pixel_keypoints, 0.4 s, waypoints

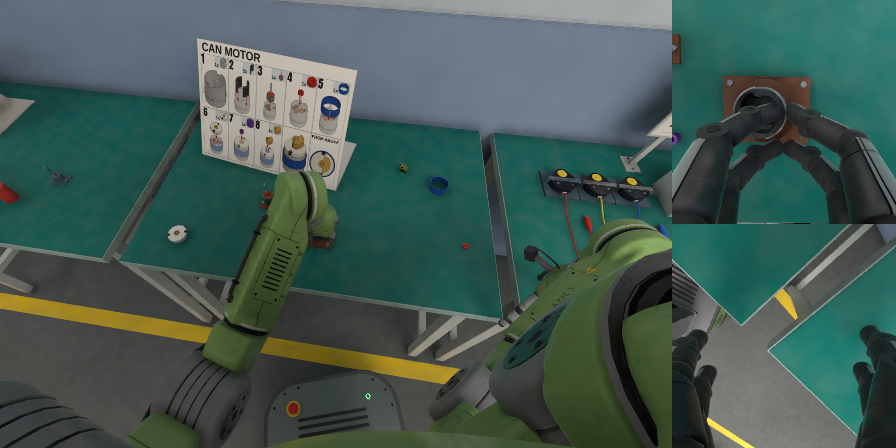R 409 168 649, -1 51 86, 75 -56 34, 126, tips 18 -74 147, 18 74 147, -18 74 147, -18 -74 147. L -41 12 732, 6 21 97, 99 13 -9, 1, tips 19 7 147, 18 -10 148, -18 -7 146, -18 7 146. Base. Camera 683, 0 -53 -85

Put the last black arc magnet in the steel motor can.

R731589500 L475490507484509506478508505t500496499i500507497m500502499r500498499 B500501500
